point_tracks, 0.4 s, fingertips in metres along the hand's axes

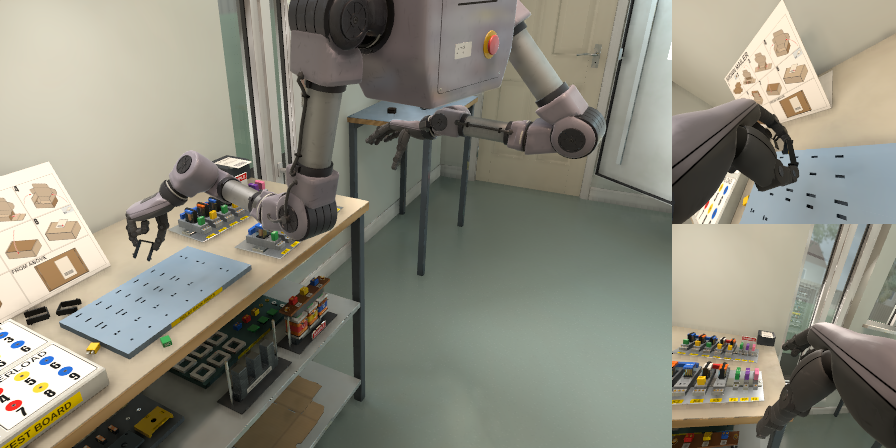R 132 -202 1419, -56 72 40, -53 -69 50, 96, tips 15 -12 123, 26 105 124, 5 106 125, -16 106 122, -40 102 103. L -445 45 1168, -17 93 33, 98 14 11, 20, tips 14 -22 124, 22 -68 125, 5 -45 64, -12 -43 56, -28 -40 51. Base. Camera 655, -3 -90 -44
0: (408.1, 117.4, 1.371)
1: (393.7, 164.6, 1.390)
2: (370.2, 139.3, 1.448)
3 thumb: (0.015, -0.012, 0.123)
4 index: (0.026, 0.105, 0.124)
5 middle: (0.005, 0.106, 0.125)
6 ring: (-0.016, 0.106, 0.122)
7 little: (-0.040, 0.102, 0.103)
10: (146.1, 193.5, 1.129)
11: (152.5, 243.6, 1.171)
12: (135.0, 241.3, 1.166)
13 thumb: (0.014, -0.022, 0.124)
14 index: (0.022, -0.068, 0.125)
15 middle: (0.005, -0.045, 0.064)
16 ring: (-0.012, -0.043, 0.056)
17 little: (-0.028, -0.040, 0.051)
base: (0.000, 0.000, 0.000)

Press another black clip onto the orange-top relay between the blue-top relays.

0: (408.2, 117.4, 1.371)
1: (393.8, 164.6, 1.390)
2: (370.2, 139.3, 1.448)
10: (155.0, 202.8, 1.115)
11: (166.4, 238.9, 1.202)
12: (155.7, 239.9, 1.196)
13 thumb: (0.015, -0.029, 0.123)
14 index: (0.021, -0.061, 0.124)
16 ring: (-0.012, -0.042, 0.057)
17 little: (-0.027, -0.040, 0.051)
